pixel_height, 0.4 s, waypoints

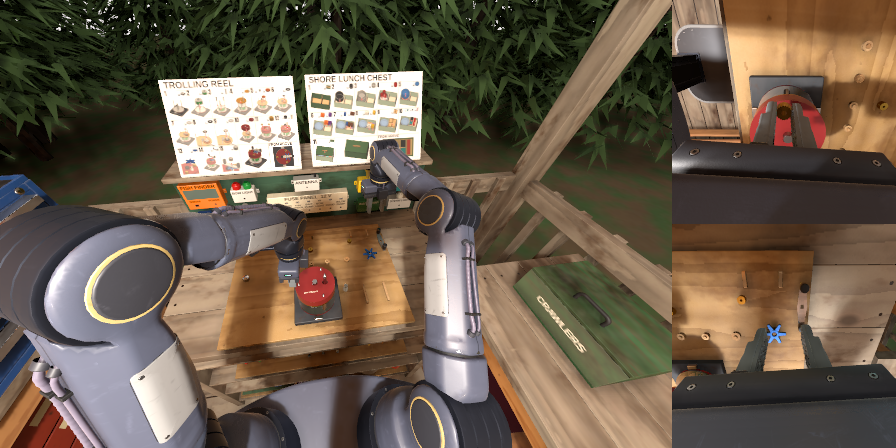R 144 538 626, 1 100 0, 98 0 22, 38. L -121 555 341, -7 100 -1, -6 0 100, 16. Base. Camera 723, 0 70 71, 100 0 0

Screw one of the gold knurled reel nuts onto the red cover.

R374208184 L297278158500430500484 B500500500
